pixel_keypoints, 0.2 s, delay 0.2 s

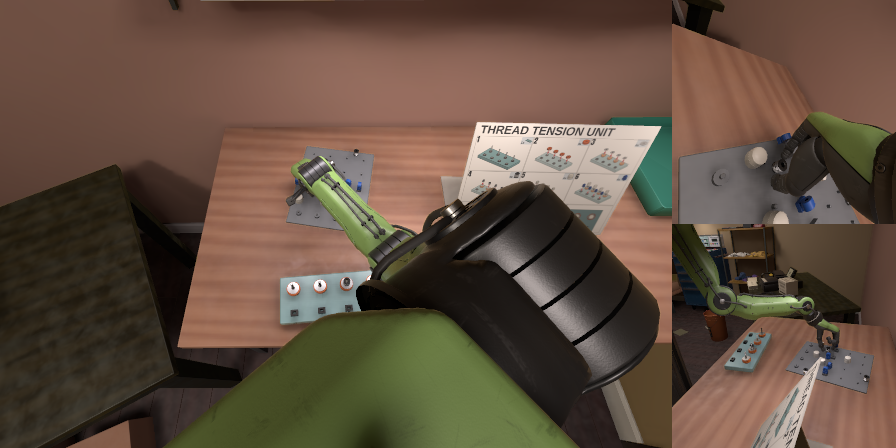R -82 -106 918, 15 38 91, -53 -75 40, 15, tips 15 26 124, 15 68 126, 7 44 74, -10 40 66. Base. Head -40 62. Camera 785, 0 -47 -88

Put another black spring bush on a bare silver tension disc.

R461412500474450502470441498t500505500i501493500m500500500r500500500 B500500500 E500500
